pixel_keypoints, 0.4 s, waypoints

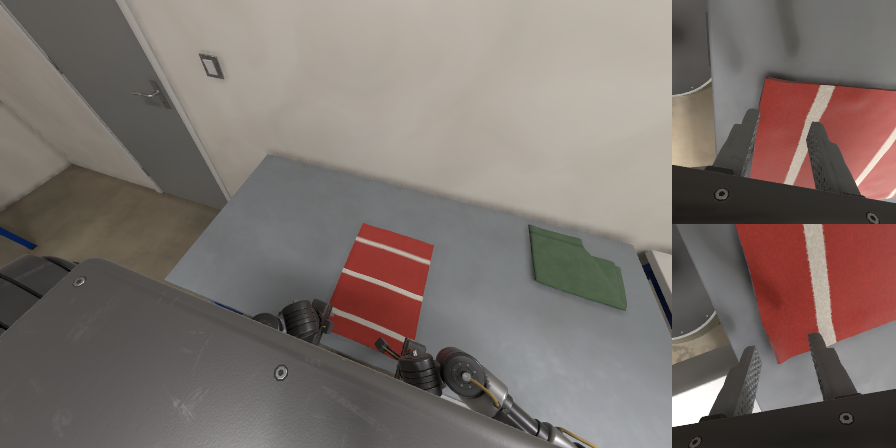R 194 384 685, 11 35 93, 36 -89 29, 43. L -28 304 739, 27 38 88, 36 -89 28, 43. Base. Head 20 54. Camera 1626, 0 -58 -81

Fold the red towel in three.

R578685543565706513570673530 L482623538495626528487655511 E499500
